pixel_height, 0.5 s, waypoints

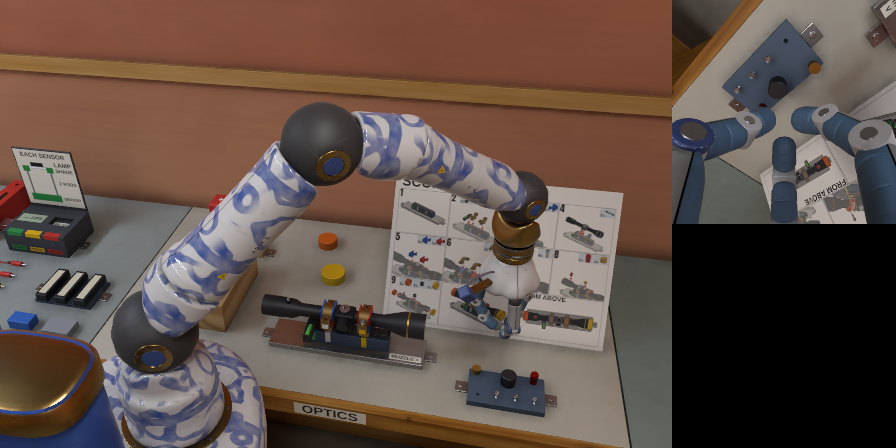R 252 749 775, 2 100 2, -5 -2 100, 15, tips 0 -15 146, 13 7 146, -13 8 146. Base. Camera 915, -2 57 82, 100 3 0

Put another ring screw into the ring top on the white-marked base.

R539377074499547503499t500500500i499500500m501499500 B500500500
